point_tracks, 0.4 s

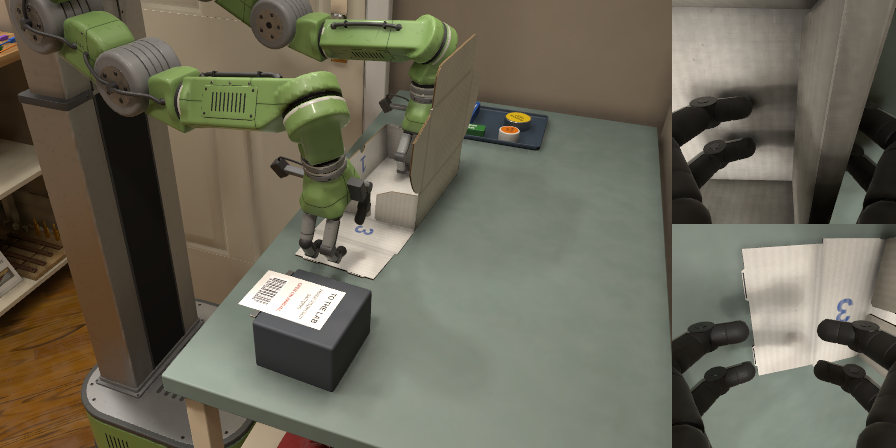R 7 18 965, 14 64 76, 44 -73 53, 48, tips 19 -32 131, 18 32 130, -18 32 130, -18 -32 131. L 166 -106 1244, 0 84 54, 47 -48 74, 46, tips 18 32 131, 18 -30 129, -18 -30 129, -18 32 131. Base. Camera 597, 0 -83 -55
0: (327.9, 180.9, 0.874)
1: (329.7, 251.9, 0.947)
2: (349.1, 219.0, 0.983)
3: (0.019, -0.032, 0.131)
4: (0.018, 0.032, 0.130)
5: (-0.018, 0.032, 0.130)
6: (-0.018, -0.032, 0.131)
10: (423.9, 111.9, 1.179)
11: (425.4, 162.2, 1.268)
12: (413.0, 176.1, 1.219)
13: (0.018, 0.032, 0.131)
14: (0.018, -0.030, 0.129)
15: (-0.018, -0.030, 0.129)
16: (-0.018, 0.032, 0.131)
base: (0.000, 0.000, 0.000)

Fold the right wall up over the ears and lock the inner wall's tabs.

0: (328.9, 182.2, 0.875)
1: (330.5, 253.0, 0.947)
2: (349.8, 220.2, 0.984)
4: (0.018, 0.032, 0.131)
6: (-0.018, -0.032, 0.130)
10: (422.8, 117.8, 1.186)
11: (424.8, 165.9, 1.280)
12: (411.4, 182.1, 1.225)
14: (0.018, -0.036, 0.136)
15: (-0.018, -0.036, 0.134)
base: (0.000, 0.000, 0.001)
